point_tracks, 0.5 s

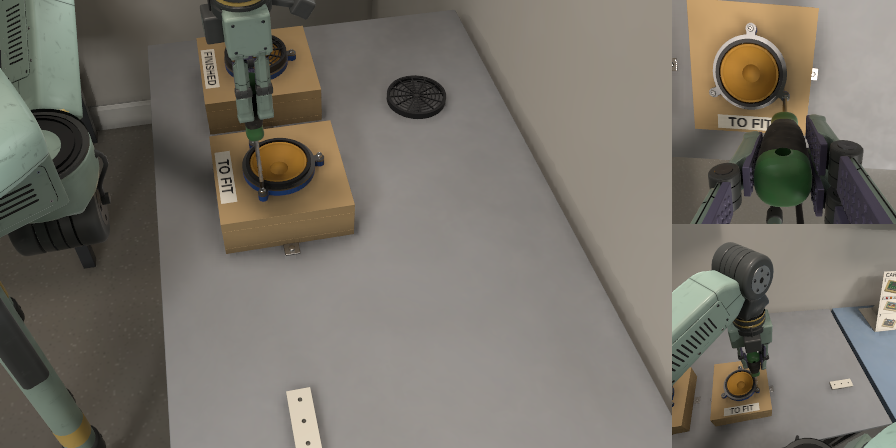R -109 -164 930, 0 64 77, 26 74 -62, 31. Base. Camera 873, 0 -64 -77
0: (241.9, 16.0, 0.838)
1: (247.2, 83.6, 0.946)
2: (254.7, 108.7, 0.915)
base: (0.000, 0.000, 0.000)

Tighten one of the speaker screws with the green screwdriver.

0: (240.8, 17.6, 0.837)
1: (235.6, 95.9, 0.931)
2: (264.5, 98.8, 0.928)
